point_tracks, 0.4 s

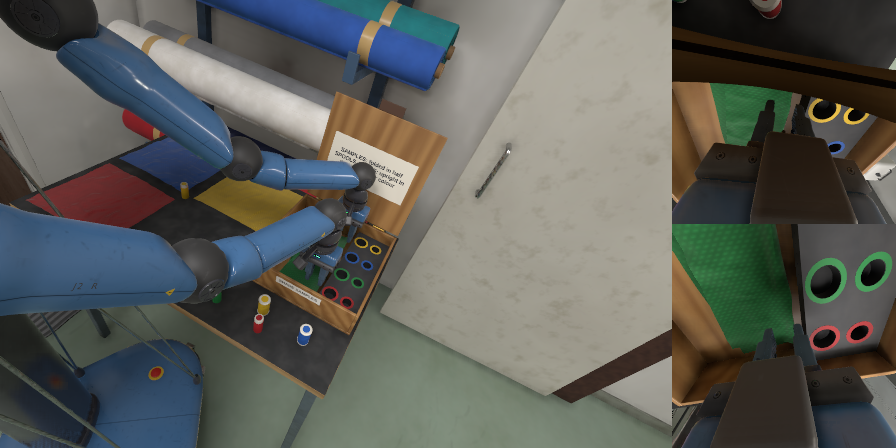R -55 142 868, -19 73 66, 89 41 -20, 27. L 28 34 1011, -19 73 66, 89 41 -21, 27. Base. Camera 753, 22 -71 -67
0: (321.6, 245.4, 0.788)
1: (306.9, 271.8, 0.872)
2: (322.3, 279.5, 0.863)
10: (352.3, 204.6, 0.932)
11: (350.5, 237.0, 1.006)
12: (337.1, 230.7, 1.016)
base: (0.000, 0.000, 0.000)

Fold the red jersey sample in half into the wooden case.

0: (315.6, 226.0, 0.755)
1: (303.0, 257.3, 0.840)
2: (324.2, 265.7, 0.823)
10: (348.4, 186.8, 0.900)
11: (353.1, 223.6, 0.967)
12: (334.4, 216.8, 0.984)
